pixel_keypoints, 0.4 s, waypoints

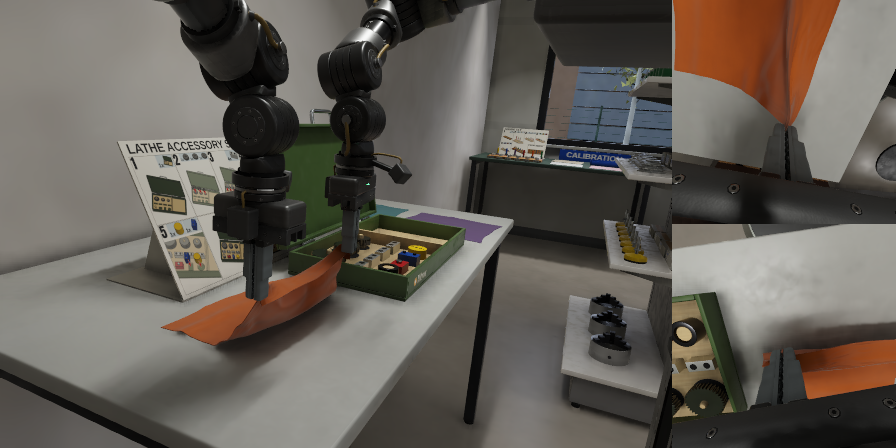R 22 35 846, -6 97 23, -35 19 -92, 2. L -102 84 646, -7 97 23, 89 16 -42, 2. Base. Camera 348, 7 -97 -23

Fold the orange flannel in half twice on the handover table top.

R544472486539574483536578488 L454515481456653483444649481 B500500500
